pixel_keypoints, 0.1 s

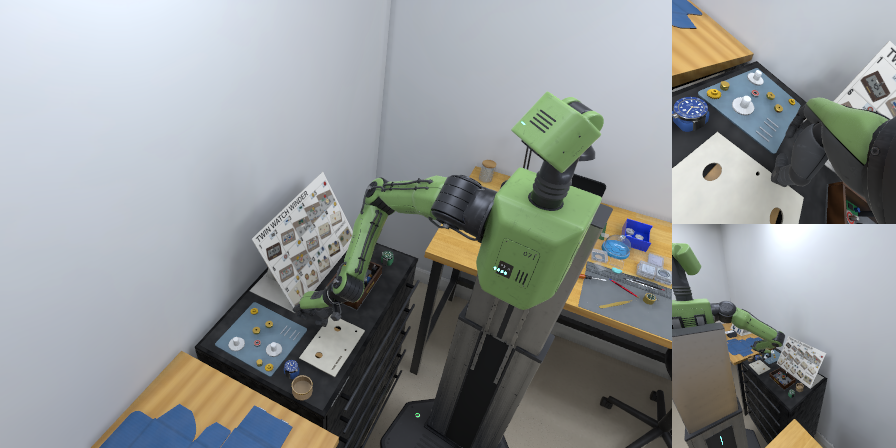R -76 300 1479, -4 75 67, -92 -29 26, 17, tips 17 25 106, 17 70 108, 6 44 74, -10 40 66. Base. Camera 2147, 2 -76 -66

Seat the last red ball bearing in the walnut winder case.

R460613498465655497453645501t500500500i500500500m500500500r500500500 B500500500
